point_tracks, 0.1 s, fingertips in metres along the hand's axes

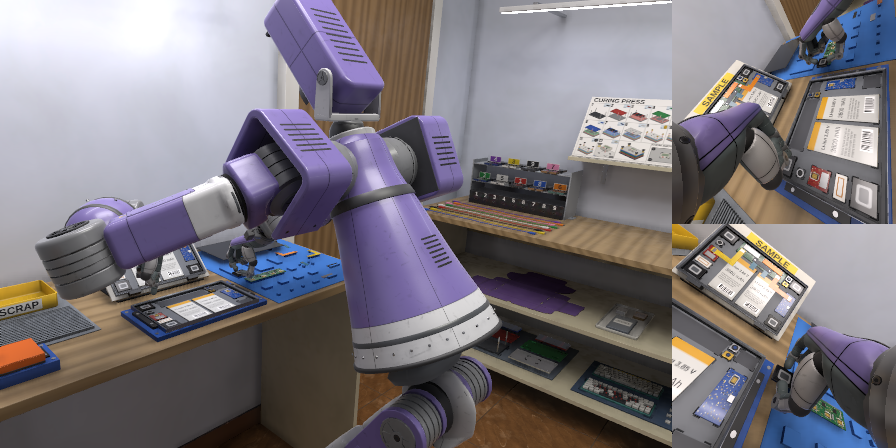R -255 134 1313, -14 94 31, -72 -31 62, 11, tips 18 28 107, 18 65 108, 6 43 67, -10 41 59. L -418 150 1124, -5 97 24, 5 24 -97, 0, tips 21 -44 80, 17 -48 125, 7 -43 74, -10 -40 66. Base. Camera 1316, 5 -97 -25
0: (243.1, 231.0, 1.276)
1: (242.8, 275.4, 1.303)
2: (235.7, 271.1, 1.323)
3 thumb: (0.018, 0.028, 0.107)
4 index: (0.018, 0.065, 0.108)
5 middle: (0.006, 0.043, 0.067)
6 ring: (-0.010, 0.041, 0.059)
10: (149.4, 238.2, 1.095)
11: (150.2, 290.6, 1.114)
12: (153.0, 287.3, 1.134)
13 thumb: (0.021, -0.044, 0.080)
14 index: (0.017, -0.048, 0.125)
15 middle: (0.007, -0.043, 0.074)
16 ring: (-0.010, -0.040, 0.066)
base: (0.000, 0.000, 0.000)

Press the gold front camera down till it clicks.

0: (227.5, 235.4, 1.251)
1: (226.3, 279.9, 1.281)
2: (220.3, 275.7, 1.298)
3 thumb: (0.018, 0.030, 0.106)
4 index: (0.018, 0.061, 0.106)
10: (149.8, 238.2, 1.096)
11: (150.6, 290.5, 1.115)
12: (153.3, 287.2, 1.134)
13 thumb: (0.022, -0.044, 0.080)
14 index: (0.017, -0.048, 0.124)
16 ring: (-0.009, -0.041, 0.066)
